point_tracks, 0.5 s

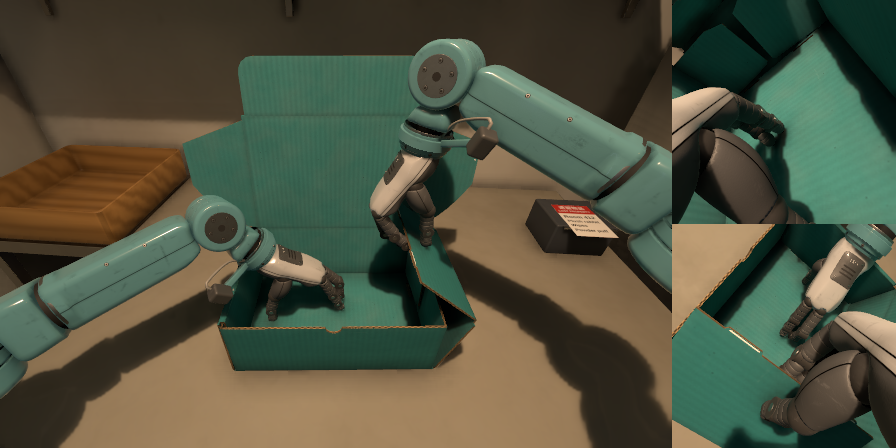R 118 26 460, 47 74 49, -88 34 33, 3, tips 14 37 125, 20 55 126, 4 56 126. L -52 146 547, 3 80 60, -97 16 -16, 96, tips 15 10 122, 22 -106 124, 4 -102 126. Base. Head 0 36. Camera 452, 0 -81 -58
0: (383.8, 173.4, 0.401)
1: (424.0, 237.9, 0.456)
2: (408.4, 243.1, 0.464)
3: (0.014, 0.037, 0.125)
4: (0.020, 0.055, 0.126)
5: (0.004, 0.056, 0.126)
10: (298.2, 256.1, 0.476)
11: (271.4, 314.4, 0.538)
12: (337.8, 300.8, 0.557)
13: (0.015, 0.010, 0.122)
14: (0.022, -0.106, 0.124)
15: (0.004, -0.102, 0.126)
base: (0.000, 0.000, 0.000)
head: (-0.001, 0.622)

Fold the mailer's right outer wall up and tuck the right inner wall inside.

0: (383.9, 171.1, 0.401)
1: (441.6, 230.0, 0.448)
2: (392.0, 246.8, 0.472)
3: (0.016, 0.004, 0.122)
4: (0.021, 0.080, 0.126)
5: (0.004, 0.078, 0.126)
10: (299.7, 264.6, 0.487)
11: (270.9, 321.2, 0.546)
12: (336.2, 309.5, 0.567)
13: (0.014, 0.007, 0.123)
14: (0.021, -0.105, 0.124)
15: (0.004, -0.107, 0.127)
head: (-0.001, 0.624)
